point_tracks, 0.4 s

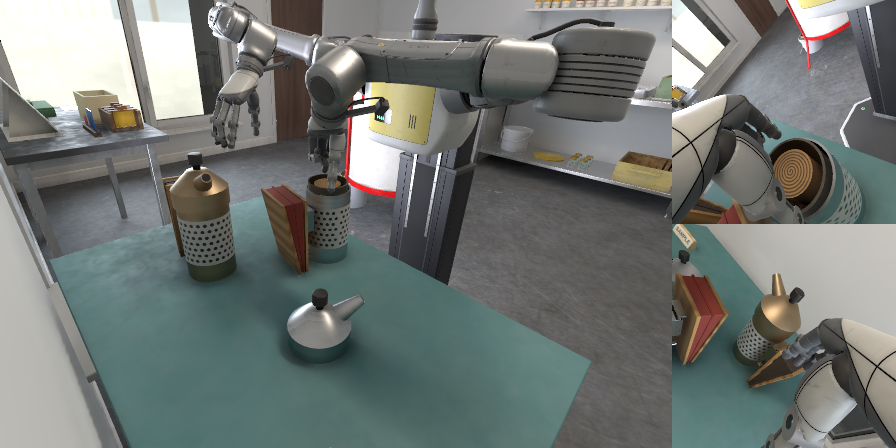R -221 -211 840, -4 88 47, -40 42 -82, 103, tips 9 -8 133, 25 111 135, 6 111 135, -11 111 131. L -14 -104 755, -3 88 47, 20 47 -86, 68, tips 9 6 134, 16 -109 135, 7 -47 80, -11 -44 71. Camera 461, 4 -88 -47
0: (238.4, 81.8, 0.784)
1: (257.9, 130.1, 0.890)
2: (226.4, 141.0, 0.790)
3: (0.009, -0.008, 0.133)
4: (0.025, 0.111, 0.135)
5: (0.006, 0.111, 0.135)
6: (-0.011, 0.111, 0.131)
10: (329.8, 118.0, 0.698)
11: (332.2, 182.3, 0.717)
12: (324.8, 168.0, 0.793)
13: (0.009, 0.006, 0.134)
14: (0.016, -0.109, 0.135)
15: (0.007, -0.047, 0.080)
16: (-0.011, -0.044, 0.071)

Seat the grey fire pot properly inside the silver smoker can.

0: (238.4, 81.7, 0.784)
1: (257.9, 130.1, 0.890)
2: (226.4, 141.0, 0.790)
3: (0.009, -0.007, 0.133)
4: (0.025, 0.111, 0.136)
10: (329.5, 121.6, 0.702)
11: (331.8, 185.4, 0.720)
12: (324.4, 170.9, 0.796)
14: (0.016, -0.108, 0.135)
